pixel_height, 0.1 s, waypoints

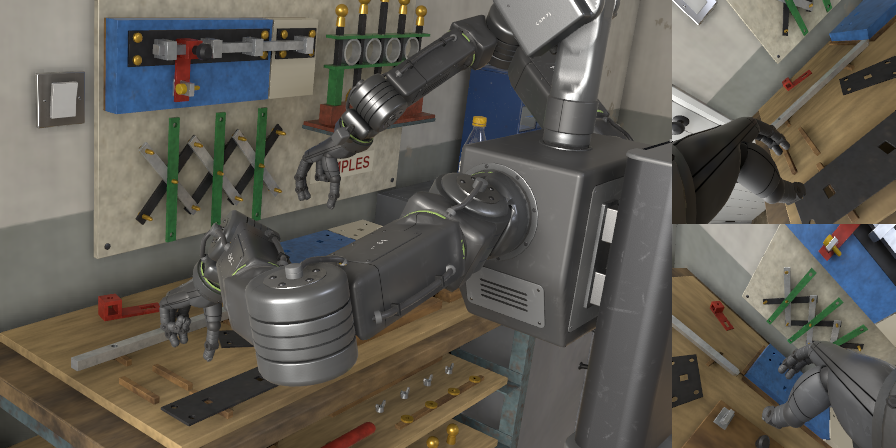R 4 398 1403, 0 100 1, -76 0 65, 45, tips 13 11 105, 20 69 105, 5 69 105, -9 34 56, -18 33 50. L -149 529 1084, -1 100 1, 76 1 -65, 45, tips 13 -11 105, 20 -69 105, 5 -69 105, -8 -33 55, -18 -33 50. Base. Camera 636, 3 30 95, 100 -9 0

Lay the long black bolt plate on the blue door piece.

R318261159499500500506t500496500i500503500m500502500r500500500l500500500 L195386057499500499506t500504500i500497500m499498500r500500501l500499501 B500500500
